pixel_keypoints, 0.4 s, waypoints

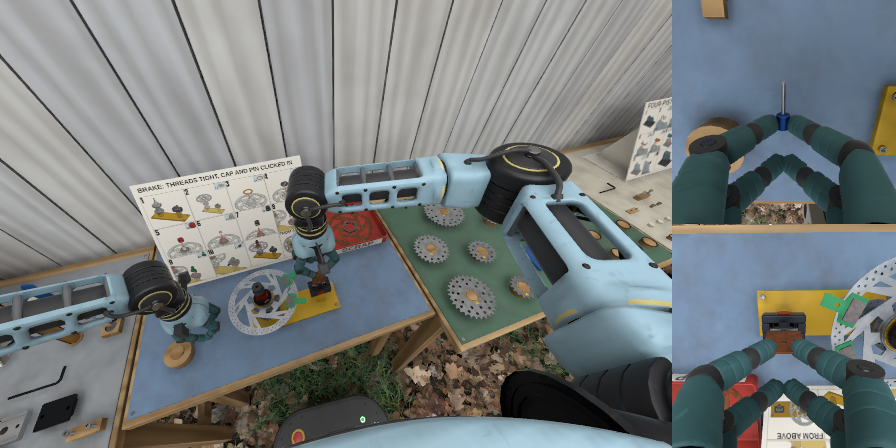R -46 95 548, 0 65 76, -95 24 -21, 10, tips 19 -13 131, 19 13 131, -19 7 129, -19 -8 129. L -311 249 564, 0 65 76, 95 -24 21, 5, tips 19 10 131, 19 -11 132, -19 -5 130, -19 5 130. Base. Camera 1403, 0 -66 -76

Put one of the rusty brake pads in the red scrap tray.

R475510497483557495475560498t500501500i500496499m500503501r500497501 L343626499373652498365656501t500485493i500526486m500519489r500482489 B500500500
